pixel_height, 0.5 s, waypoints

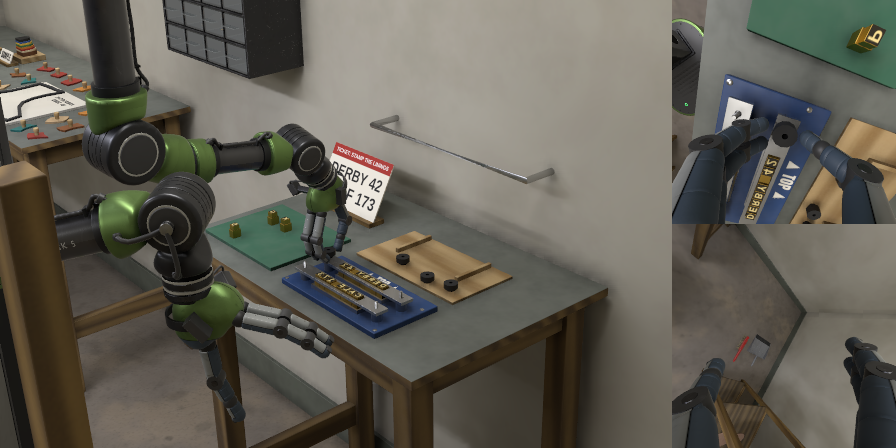R -99 659 1032, 67 74 -8, 74 -67 -9, 126, tips 0 -75 146, 12 74 147, -12 74 147. L -49 839 1758, 0 100 0, 62 0 78, 34, tips 0 26 145, 12 -25 147, -12 -25 147. Base. Camera 888, -2 41 91, 100 4 0

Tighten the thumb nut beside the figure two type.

R276376229i500500500m500500500 L328247050501373501499t500500500i500500500m500500500 B500500500
